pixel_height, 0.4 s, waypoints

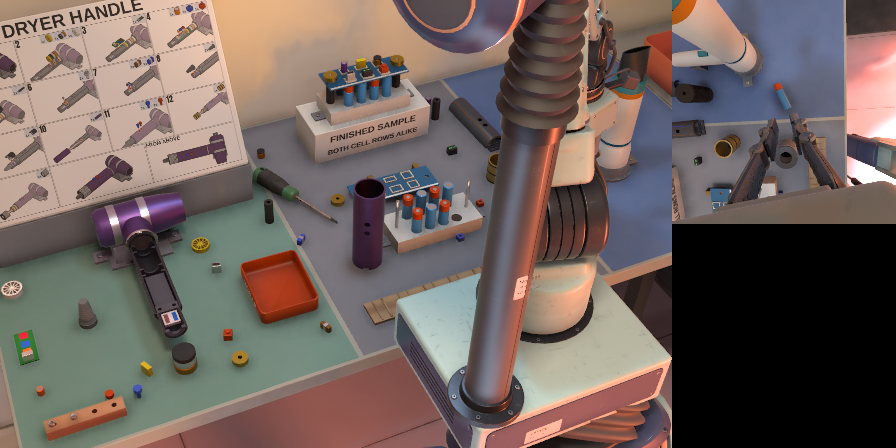R 405 1017 1215, 17 98 12, 57 0 -83, 23. Base. Camera 1125, 0 68 73, 100 0 0

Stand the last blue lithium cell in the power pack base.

R588186065523481471500 B500500500
